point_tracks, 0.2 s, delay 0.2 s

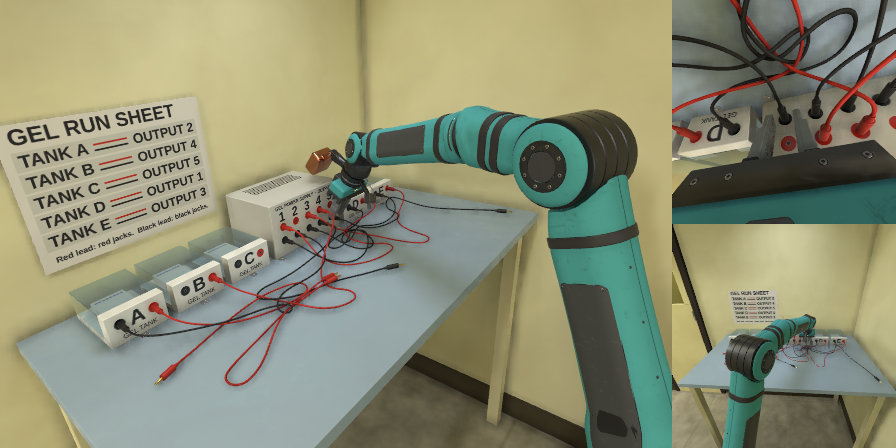R 1 -33 1192, -32 69 65, -64 35 -68, 26. Camera 505, -7 -92 -40
0: (349.9, 179.7, 1.113)
1: (340.4, 208.8, 1.207)
2: (330.2, 214.0, 1.176)

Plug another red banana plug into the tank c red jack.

0: (348.9, 166.9, 1.017)
1: (344.9, 198.3, 1.116)
2: (330.7, 202.5, 1.094)
